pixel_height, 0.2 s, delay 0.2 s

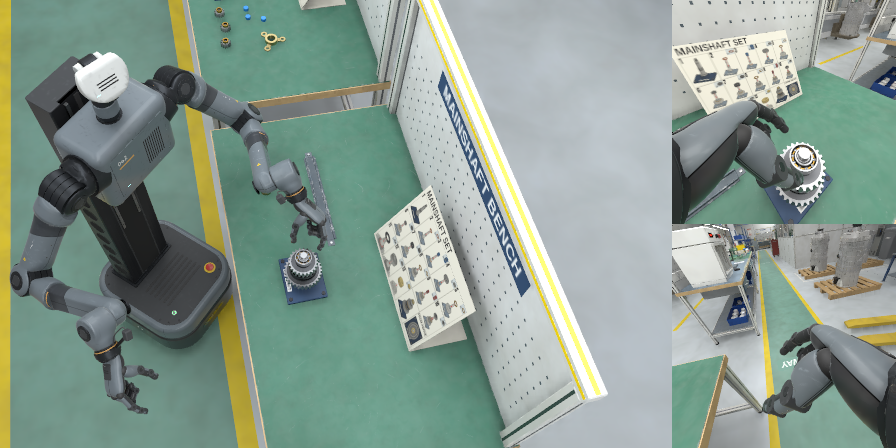R -385 1680 421, 66 74 -10, -24 8 -97, 48, tips 17 2 124, 28 90 125, 6 44 75, -13 40 66. L 17 1723 890, -16 82 -55, -98 -9 16, 42, tips 17 -6 124, 27 -86 125, 6 -44 75, -13 -40 67. Base. Camera 1922, 5 87 48, 100 -6 0

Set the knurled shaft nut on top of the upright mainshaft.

R146392243500500500501t500500500i500500500m500500500r500500500 L308236202500500500499t501501500i500500500m500500500r500500500 B500500500
